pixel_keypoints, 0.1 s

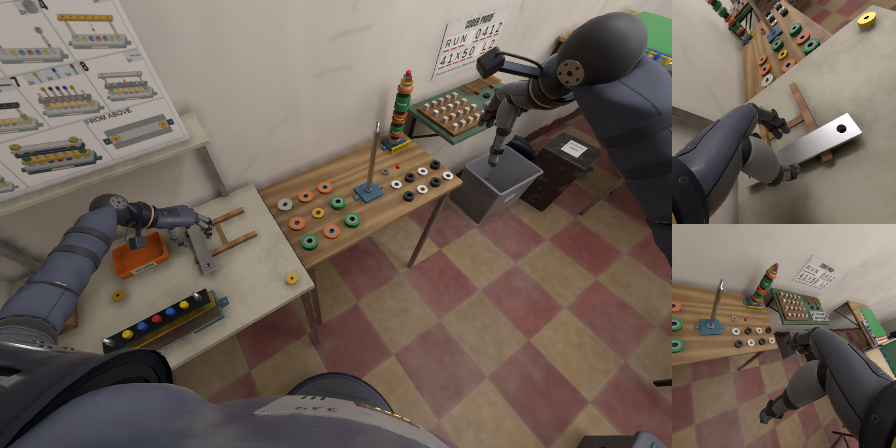R 294 -163 520, 0 57 82, 18 -80 57, 96, tips 15 -12 123, 21 106 124, 4 106 125, -13 107 122, -28 104 102. L -407 42 790, 0 58 81, -81 47 -34, 47, tips 15 -16 125, 24 -78 125, 6 -77 125, -10 -40 66, -21 -39 59. Base. Camera 1520, 0 -57 -82

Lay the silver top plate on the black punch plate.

R686277500655402500647346500 L340481517348525516370511513t500500500i500500500m500500500r500500500l500499499 B500500500
